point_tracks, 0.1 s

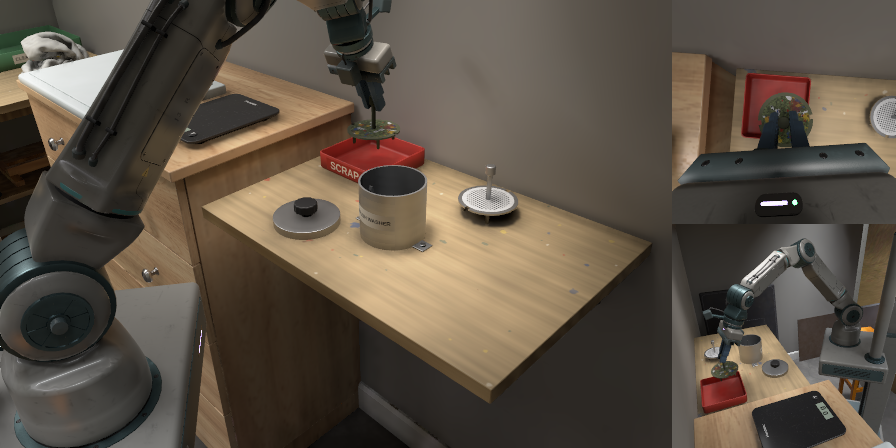R 68 -221 1086, 30 59 75, 79 29 -54, 15. Base. Camera 525, -5 -85 -52
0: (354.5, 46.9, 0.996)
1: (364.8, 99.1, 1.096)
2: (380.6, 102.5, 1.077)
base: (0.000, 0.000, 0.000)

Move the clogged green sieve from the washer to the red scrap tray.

0: (353.1, 57.1, 1.032)
1: (366.0, 107.1, 1.128)
2: (375.2, 109.0, 1.118)
